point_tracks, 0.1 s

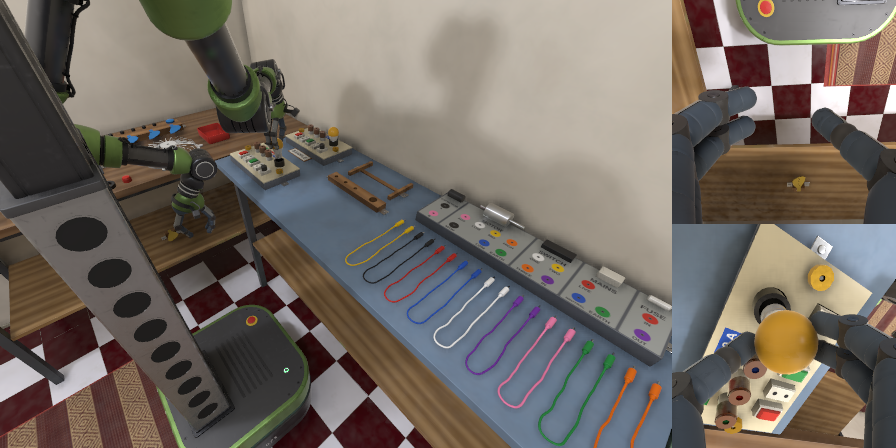R -209 -288 1095, -7 88 48, -26 45 -86, 35, tips 0 -26 145, 12 26 146, -12 26 146. L -450 21 1011, 0 76 65, -84 35 -41, 40, tips 0 29 145, 12 -28 147, -12 -28 146. Base. Camera 1413, 0 -76 -65
0: (275.3, 106.5, 1.037)
1: (279.4, 140.4, 1.119)
2: (272.8, 143.9, 1.071)
3: (0.000, -0.026, 0.145)
4: (0.012, 0.026, 0.146)
5: (-0.012, 0.026, 0.146)
10: (186.6, 199.9, 0.932)
11: (188.7, 232.8, 0.998)
12: (207.4, 226.1, 1.023)
13: (0.000, 0.029, 0.145)
14: (0.012, -0.028, 0.147)
15: (-0.012, -0.028, 0.146)
base: (0.000, 0.000, 0.000)

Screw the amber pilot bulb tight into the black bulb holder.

0: (276.2, 110.1, 1.046)
1: (279.1, 144.1, 1.120)
2: (274.3, 146.6, 1.085)
3: (0.000, -0.011, 0.141)
4: (0.012, 0.014, 0.143)
5: (-0.012, 0.014, 0.144)
